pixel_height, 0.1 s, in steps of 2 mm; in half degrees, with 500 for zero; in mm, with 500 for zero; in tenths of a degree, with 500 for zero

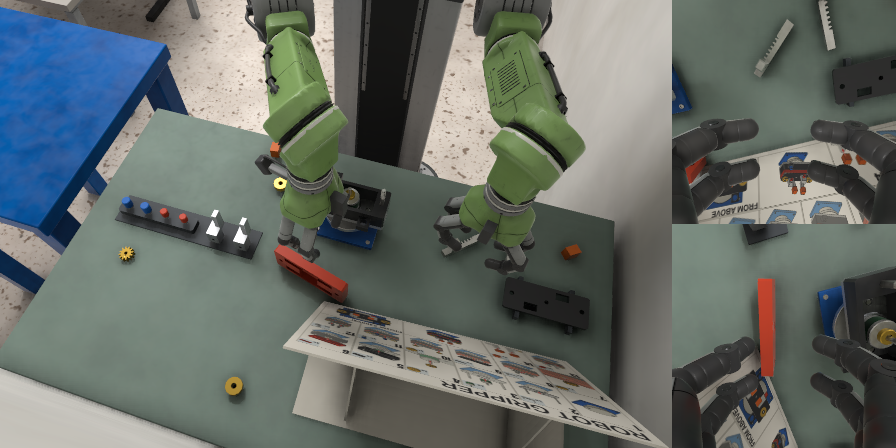R -36 658 348, 0 100 -1, 51 1 86, 47, tips 18 -31 147, 18 31 146, -18 31 146, -18 -32 146. L 214 655 316, 0 100 0, 85 0 -52, 38, tips 18 27 131, 18 -27 130, -18 -27 131, -18 27 130. Base. Camera 1603, 0 88 48, 100 1 0

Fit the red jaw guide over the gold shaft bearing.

R314232470500500500493t500505500i500496500m500496500r500504500 L476246475500500500501t500500500i500500500m500500500r500500500 B500500500
